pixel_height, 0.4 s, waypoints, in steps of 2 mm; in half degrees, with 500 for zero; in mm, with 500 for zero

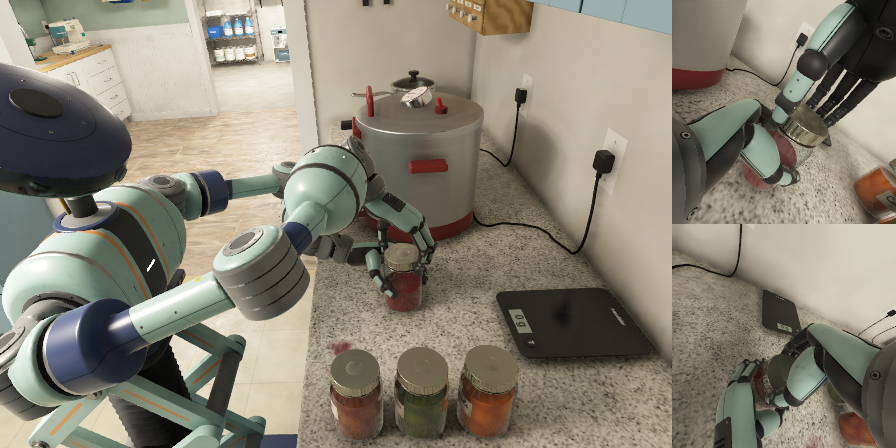R 94 494 671, 1 100 1, 89 0 -46, 61, tips 17 9 125, 22 84 126, 4 86 125, -13 80 122. L 99 559 654, 50 41 -76, -83 0 -55, 62, tips 14 -9 124, 22 -85 125, 5 -87 125, -12 -90 122. Camera 1513, -4 53 85, 100 8 0

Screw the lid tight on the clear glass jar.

R403252510500498500501t500499500i500501500m500501500r500501500 L407284477500497500501t500501500i500499500m500499500r500499500
